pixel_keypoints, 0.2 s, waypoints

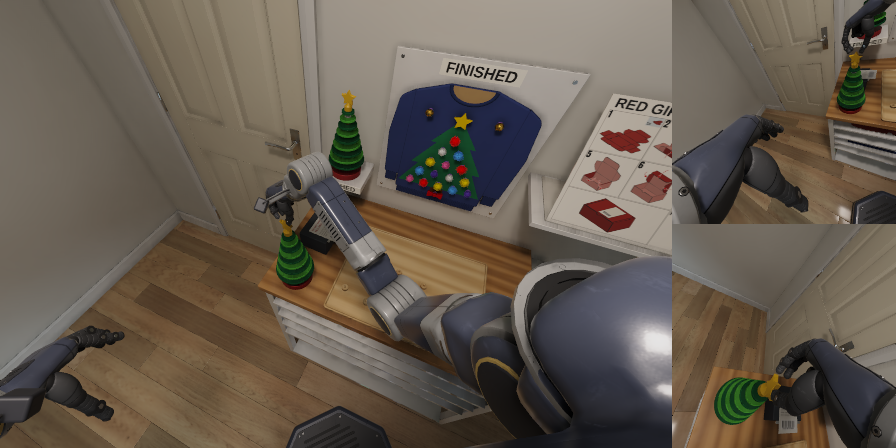R -139 -18 728, 0 65 76, -69 -55 47, 24, tips 15 27 125, 24 66 125, 6 67 125, -10 40 66, -22 39 59. L -364 238 438, 24 55 80, 37 71 -60, 96, tips 15 12 123, 21 -106 124, 4 -106 125, -13 -107 122, -28 -104 102. Base. Head -22 50. Camera 855, 0 -64 -77

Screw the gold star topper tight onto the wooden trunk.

R440436500453490509441485492t499501499i499499500m500500500r500500500l500500500 L189703500270780500278668500 B500500500
